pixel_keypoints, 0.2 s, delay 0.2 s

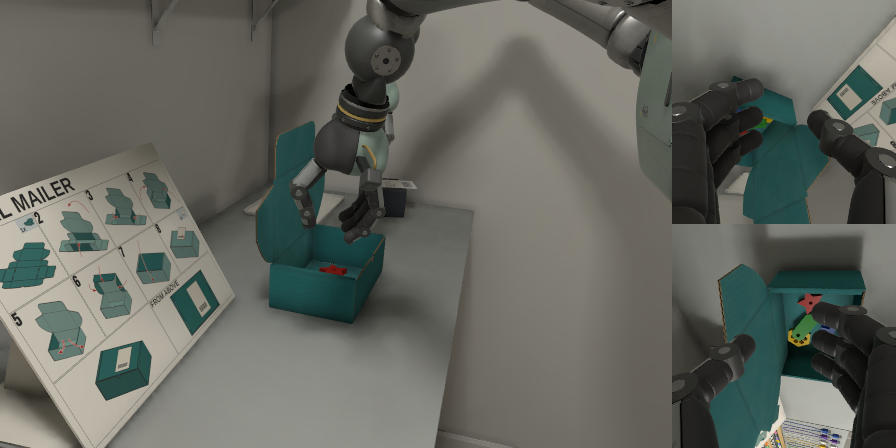R 40 -149 1139, -34 91 25, 91 38 -17, 44, tips 0 -32 145, 23 29 147, 0 30 147, -23 29 147. L -7 -5 765, -23 80 55, -96 -11 -25, 34, tips 0 28 145, 23 -24 147, 0 -24 147, -23 -24 146. Base. Camera 1325, 7 -94 -33

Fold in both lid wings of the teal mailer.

R500274525480362522507367518t500504500i500499500m500499500r500498500 L457320588435439584469445565t500499500i500499500m500500499r500499500 B500500500
